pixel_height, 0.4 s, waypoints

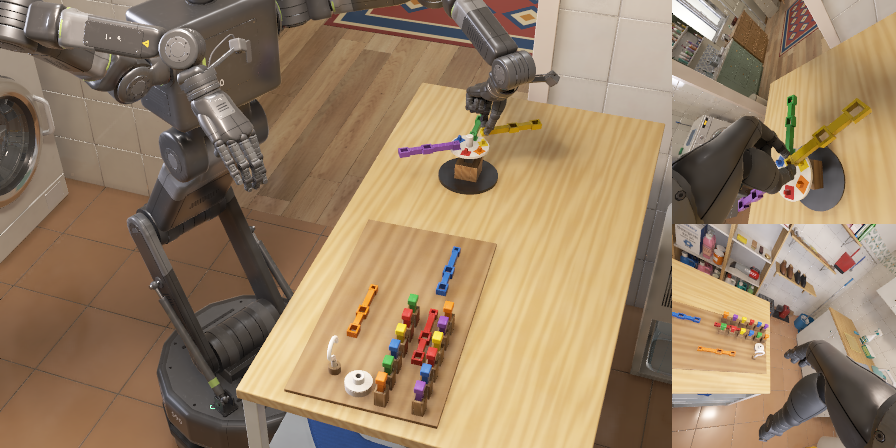R -201 975 1369, 0 100 0, 68 0 -73, 96, tips 15 -12 123, 21 106 124, 4 106 125, -13 107 122, -28 104 102. L 301 1215 1834, -16 99 -7, 18 -4 -98, 3, tips 16 -33 124, 17 -58 125, 6 -45 62, -10 -43 56, -22 -42 51. Base. Camera 1352, -2 63 78, 100 3 0

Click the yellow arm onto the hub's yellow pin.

R238163378500500500500 L483131121494498496497t502485495i502515494m500501500r500501500l500500500 B500500500
